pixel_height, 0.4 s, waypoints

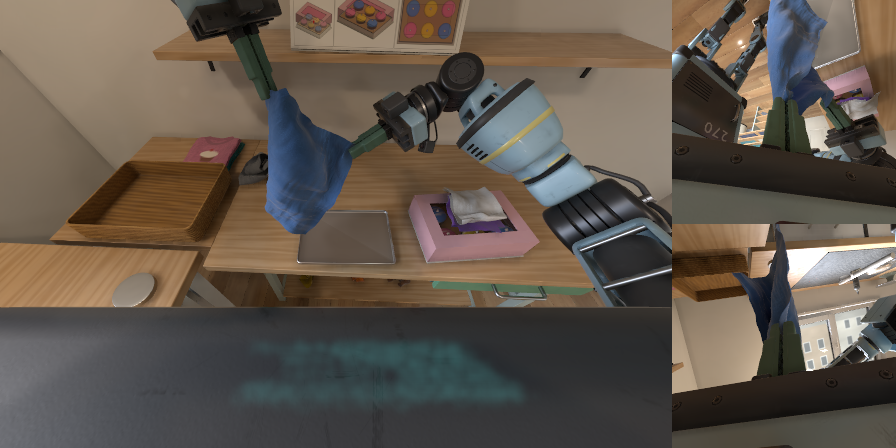R 37 254 382, -85 44 -29, 32 0 -95, 2. L -104 141 366, 29 92 -26, 67 0 74, 2. Base. Head 0 52. Camera 572, 0 79 62, 100 0 0

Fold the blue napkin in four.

R364136341504509477499 L266089427502478504498
